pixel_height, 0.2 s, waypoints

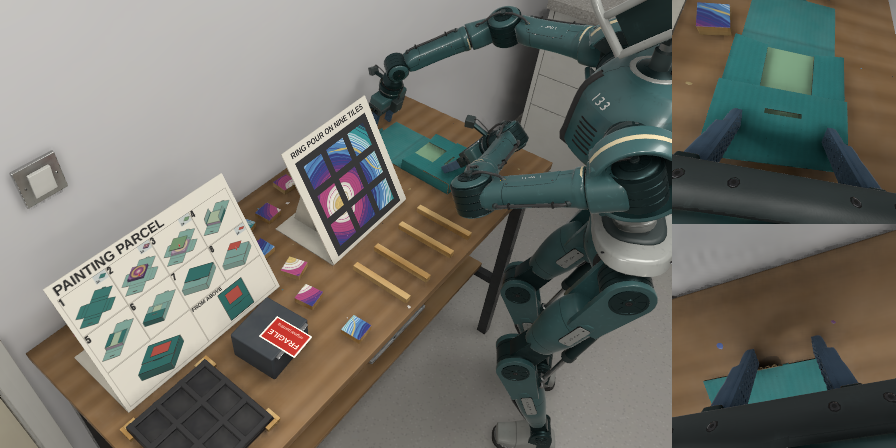R 135 1107 1521, -15 98 14, 68 0 73, 60. L 332 1076 1305, -46 75 48, 71 -1 70, 90. Base. Camera 1129, 0 71 70, 100 0 0

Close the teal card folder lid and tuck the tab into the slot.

R382122022500500500500 L457161047500500497499 B500500500
